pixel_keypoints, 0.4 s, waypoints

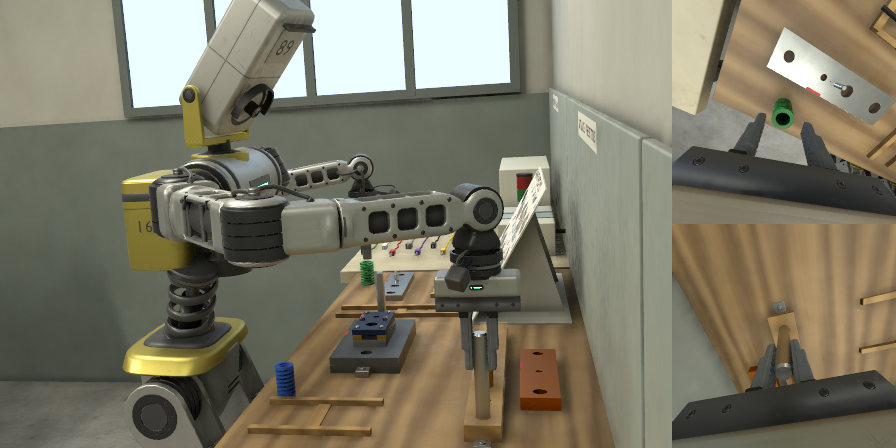R 197 184 1143, 7 99 16, -97 3 23, 19. L 73 68 2057, 7 98 16, 5 16 -99, 50. Base. Camera 485, -7 -98 -16

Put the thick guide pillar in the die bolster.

R614527539625651542611652534 L526468500 B500500500
